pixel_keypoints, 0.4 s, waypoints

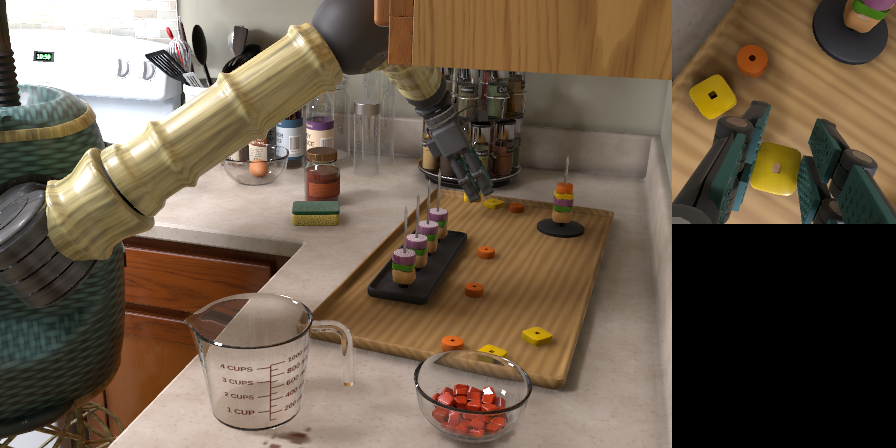R 286 -76 1616, 50 83 24, -15 35 -92, 32. Base. Camera 1490, 0 -93 -36

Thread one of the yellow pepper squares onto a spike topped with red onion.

R609338452638414450637424452 B500500500
